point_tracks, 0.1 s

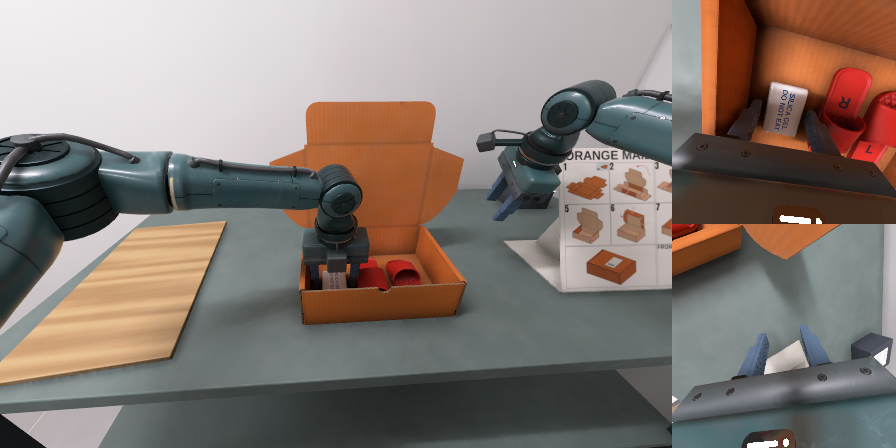R 333 -39 516, -1 59 81, 11 -80 59, 45. L -3 111 496, -2 77 64, 100 -2 6, 61. Base. Head 1 30. Camera 361, 0 -87 -50
0: (533.9, 157.9, 0.420)
1: (500.2, 216.5, 0.497)
2: (491.7, 192.8, 0.535)
10: (334.7, 234.6, 0.418)
11: (353.7, 278.3, 0.498)
12: (313.1, 279.8, 0.493)
base: (0.000, 0.000, 0.000)
head: (0.020, 0.519)

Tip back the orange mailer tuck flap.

0: (534.0, 157.5, 0.419)
1: (500.2, 216.3, 0.497)
2: (491.8, 192.6, 0.535)
10: (334.7, 234.0, 0.418)
11: (353.8, 277.8, 0.497)
12: (313.1, 279.4, 0.493)
